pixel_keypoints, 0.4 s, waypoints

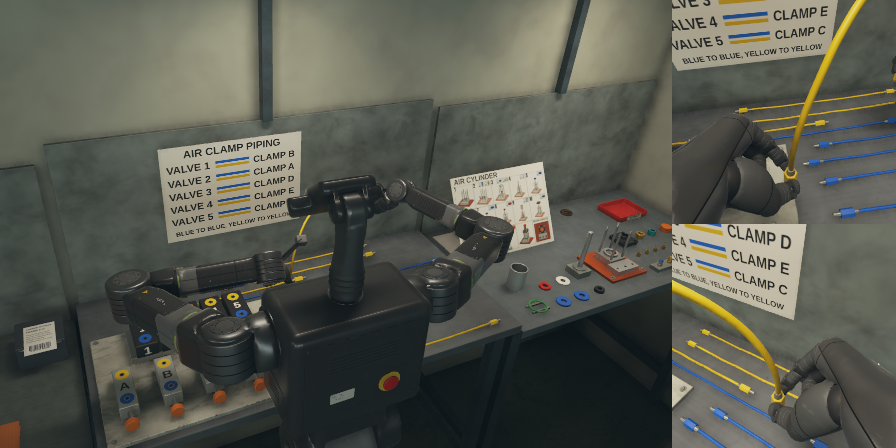R 24 23 1736, -48 86 17, -58 -45 68, 1, tips 16 36 124, 16 58 125, 7 45 62, -10 43 56, -22 42 50. L -127 155 1535, 39 58 71, 58 45 -68, 2, tips 15 -35 124, 16 -58 126, 7 -45 62, -10 -43 56, -22 -42 51. Base. Camera 1110, 5 -85 -52

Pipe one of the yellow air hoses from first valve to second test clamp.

R532463497512515493510512490t501521491i504479491m500500499r500500500l501499500 L438555498464589501462584497t501483494i502517494m500500500r500500500l501501501 B501500500
